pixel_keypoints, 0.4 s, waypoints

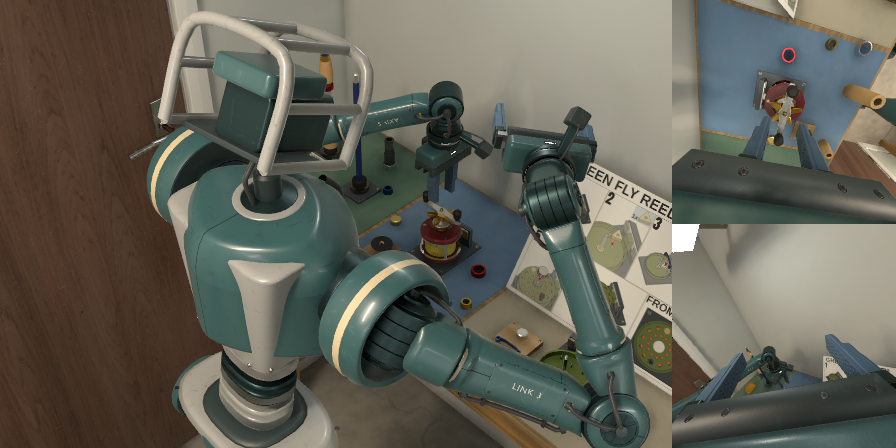R 297 -153 1357, 10 -60 80, 99 14 -2, 110. L 209 -66 1856, 3 76 65, -74 46 -50, 36. Base. Camera 1336, -4 -76 -65

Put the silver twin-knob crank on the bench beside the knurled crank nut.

R709409500 L606403515594484514614467514 B500500500
